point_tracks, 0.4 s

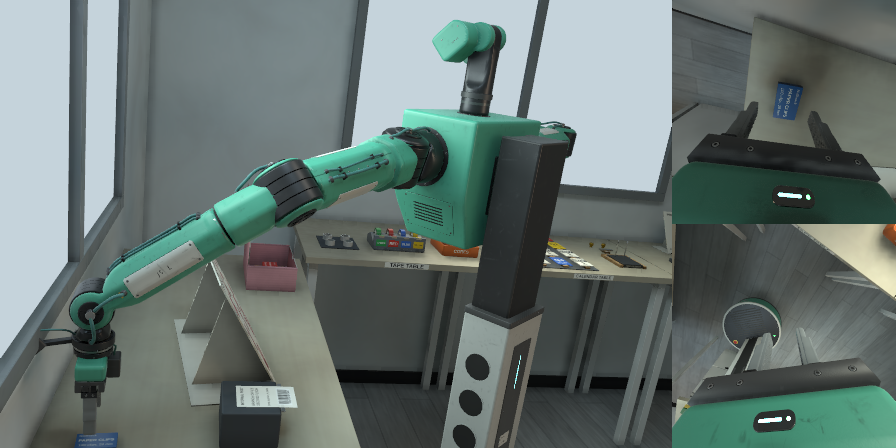R 331 -116 2144, -11 96 25, 67 -12 73, 36. L -426 331 1140, -12 96 27, -24 -29 93, 74. Base. Camera 737, 12 -96 -26
0: (441.2, 151.7, 2.114)
1: (430.8, 188.5, 2.124)
2: (440.3, 187.2, 2.165)
10: (92.4, 350.3, 1.108)
11: (94.0, 397.9, 1.184)
12: (88.4, 428.0, 1.096)
base: (0.000, 0.000, 0.000)

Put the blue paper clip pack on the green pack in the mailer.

0: (441.5, 151.8, 2.114)
1: (431.1, 188.5, 2.124)
2: (440.5, 187.2, 2.165)
10: (93.0, 352.2, 1.110)
11: (94.5, 399.7, 1.185)
12: (89.0, 429.8, 1.098)
